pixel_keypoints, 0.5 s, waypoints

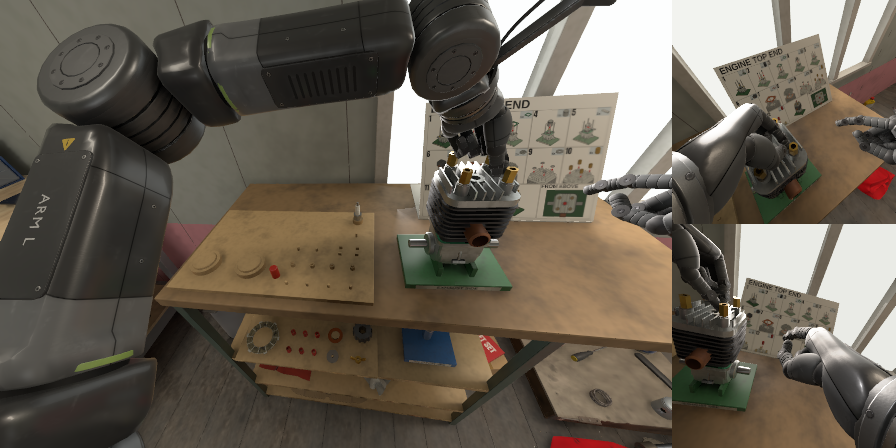R 376 8 308, -25 35 90, 27 -87 42, 0, tips 33 78 94, 29 110 121, 5 40 64, -10 38 59, -22 37 55. L 250 -84 337, 53 75 39, -36 62 -70, 0, tips 8 -47 120, 18 -48 122, 7 -45 63, -11 -43 56, -22 -42 50. Base. Head 25 30. Camera 410, -8 -77 -64

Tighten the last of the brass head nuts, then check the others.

R903443493774518496770499496t500501500i500500500m500500500r500499500l500500500 L641299503665424485662409517t507523504i498479504m499502512r501503510l501503509 B500500500
